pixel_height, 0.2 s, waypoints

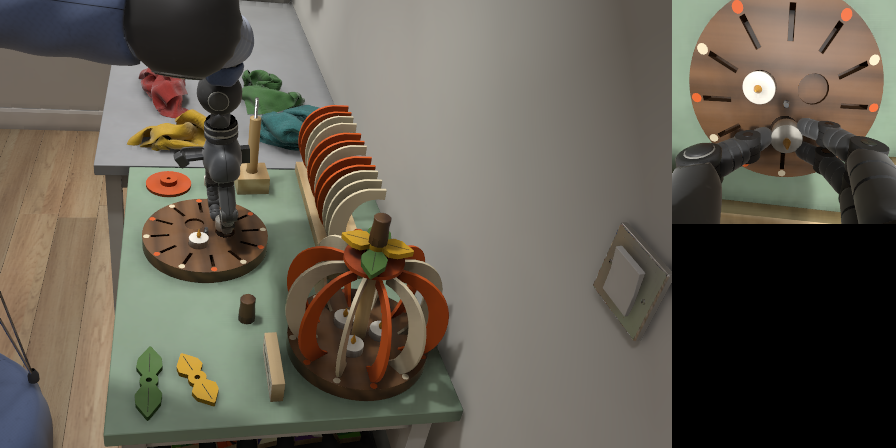R -114 769 1093, 7 100 2, -28 0 96, 26, tips 0 -24 176, 15 24 178, -15 25 178. Base. Camera 830, 8 57 82, 99 -13 0

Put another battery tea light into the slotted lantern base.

R224217060500500500485t500514495i500489496m500490497 B500500500
